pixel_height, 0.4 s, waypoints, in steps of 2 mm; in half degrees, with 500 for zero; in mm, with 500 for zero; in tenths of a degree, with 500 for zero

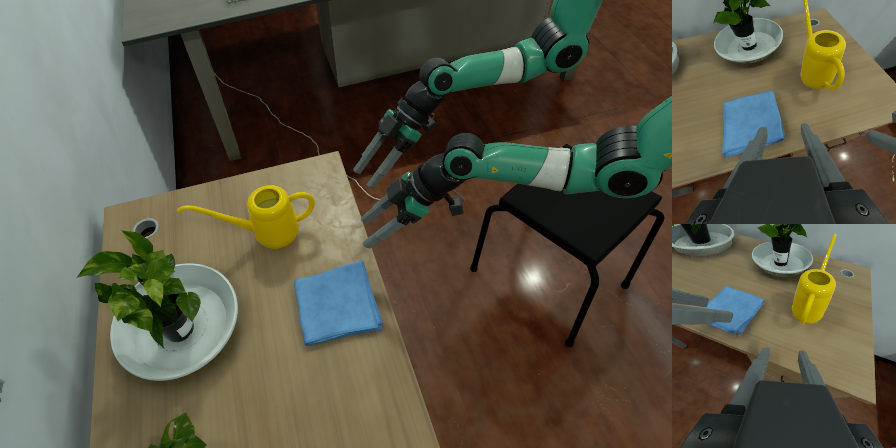R -20 809 754, -63 68 -37, -51 0 86, 42. L -19 806 606, -68 73 -2, -3 0 100, 49. Base. Camera 1681, -8 79 61, 99 10 0

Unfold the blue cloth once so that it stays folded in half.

R367195402 L369251402501500498500 B500500500
